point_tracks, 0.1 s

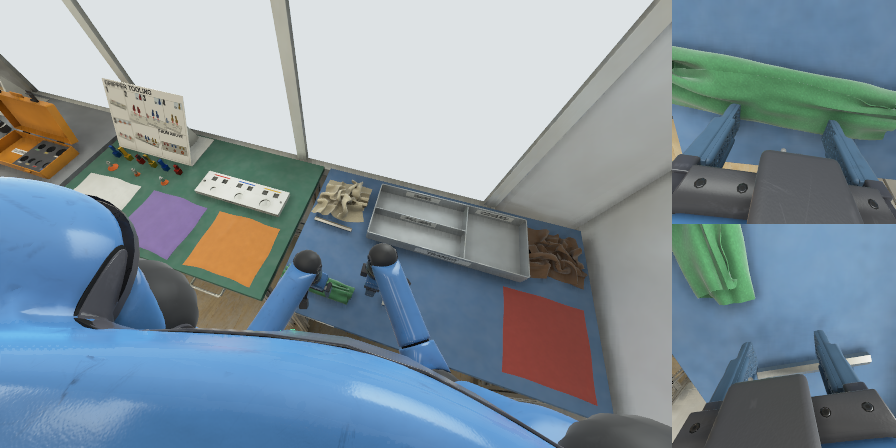R 124 202 867, 0 51 86, 32 -81 48, 66. L -75 219 878, 0 50 86, 93 31 -18, 94. Base. Camera 896, 0 -51 -86
0: (376.1, 269.9, 0.764)
1: (368.0, 294.2, 0.847)
2: (374.3, 270.9, 0.888)
10: (310.0, 275.1, 0.774)
11: (328.5, 292.3, 0.867)
12: (298.2, 280.7, 0.888)
base: (0.000, 0.000, 0.000)

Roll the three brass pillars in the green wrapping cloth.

0: (376.1, 269.8, 0.764)
1: (368.0, 294.1, 0.847)
2: (374.3, 270.8, 0.888)
10: (310.1, 275.3, 0.774)
11: (328.4, 292.6, 0.867)
12: (298.2, 280.9, 0.888)
